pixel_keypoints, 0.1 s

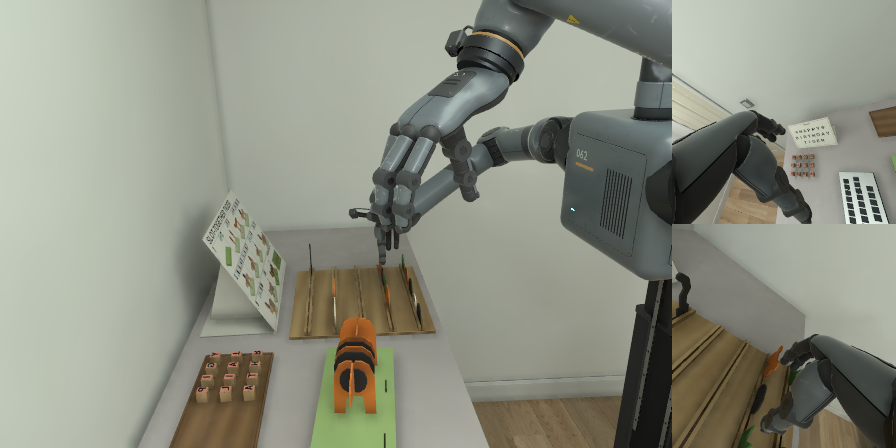R 136 81 1496, 5 94 34, 14 -35 93, 78, tips 17 0 124, 28 93 125, 6 95 125, -17 95 121. L 97 -24 548, 5 94 34, 85 -21 47, 96, tips 17 13 122, 29 -106 123, 6 -107 125, -18 -107 121. Base. Camera 701, -4 -94 -34

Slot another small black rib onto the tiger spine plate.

R546483500546551506547534495t500509499i500492500m500489500r501489500 L592288500
